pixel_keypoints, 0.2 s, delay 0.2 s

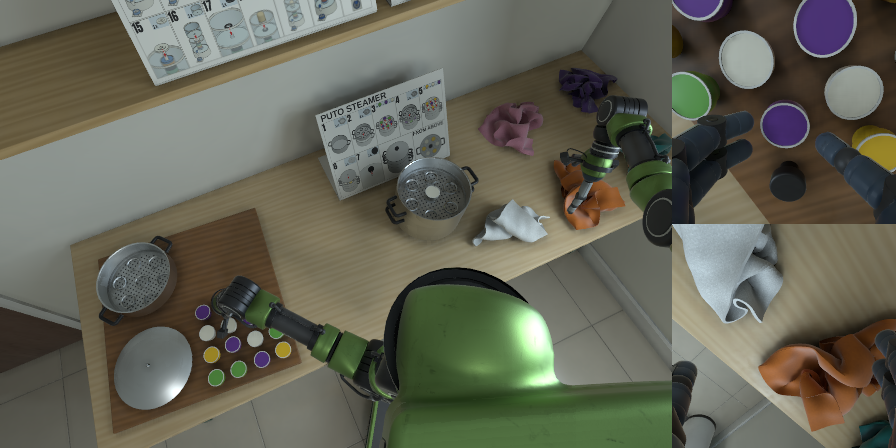R 655 -109 1074, 6 37 93, 21 -91 35, 126, tips 0 -75 146, 12 74 147, -12 74 147. L -249 252 1069, 13 45 88, -96 -17 23, 46, tips 0 32 145, 12 -30 147, -12 -31 147. Base. Camera 1131, -5 -43 -90

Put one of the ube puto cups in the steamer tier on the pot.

R757407500 L398623532403635528421642530t500500501i500500500m500500500 B500500500
